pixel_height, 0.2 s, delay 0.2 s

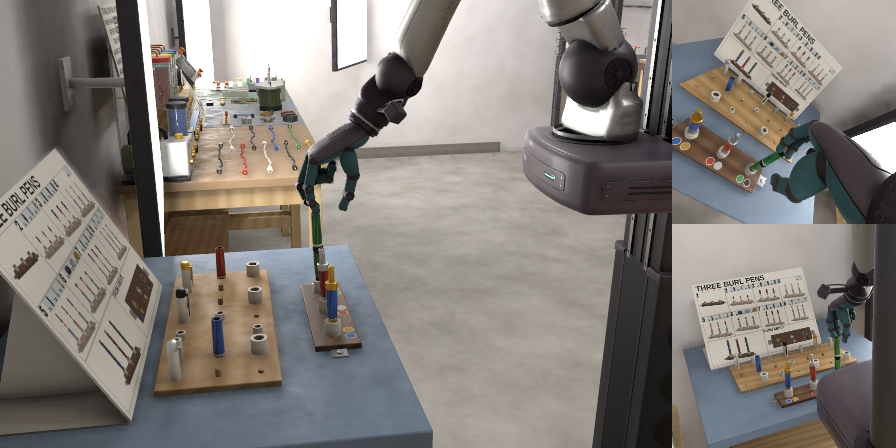R -15 345 1126, -3 100 3, -99 -2 -14, 30, tips 15 25 124, 25 72 126, 6 70 126, -10 40 66, -22 39 60. Base. Camera 514, 0 32 95, 100 1 0

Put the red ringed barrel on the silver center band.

R301188191500500500498t500499500i499497500m500499500r500500500l500500500 B500500500
